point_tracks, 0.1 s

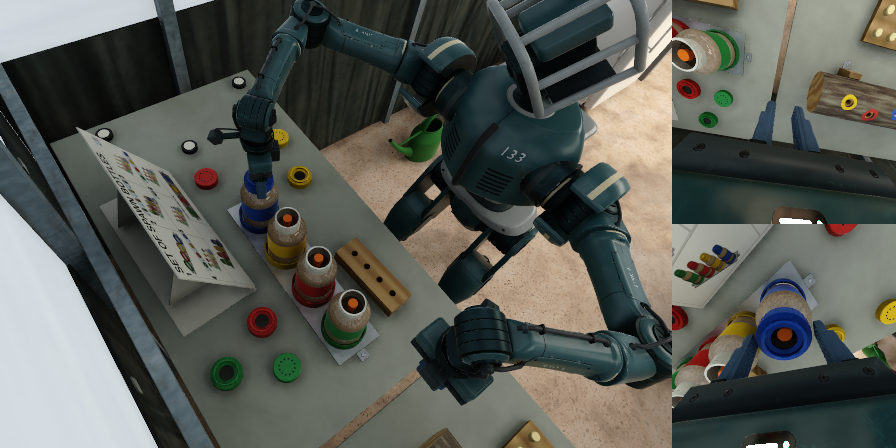R -176 -104 1010, -11 51 85, -21 -85 48, 76. L 154 245 714, -12 52 85, 59 72 -36, 23. Base. Camera 996, 12 -52 -85
0: (256.3, 143.4, 0.907)
1: (261.0, 195.1, 0.987)
2: (255.8, 161.6, 1.033)
10: (455.8, 354.7, 0.612)
11: (438.8, 385.3, 0.706)
12: (421.1, 363.0, 0.722)
base: (0.000, 0.000, 0.000)

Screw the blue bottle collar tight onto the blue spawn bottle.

0: (256.1, 143.7, 0.908)
1: (270.4, 192.2, 0.995)
2: (246.5, 164.5, 1.026)
10: (455.9, 354.6, 0.612)
11: (438.8, 385.1, 0.706)
12: (421.1, 362.9, 0.721)
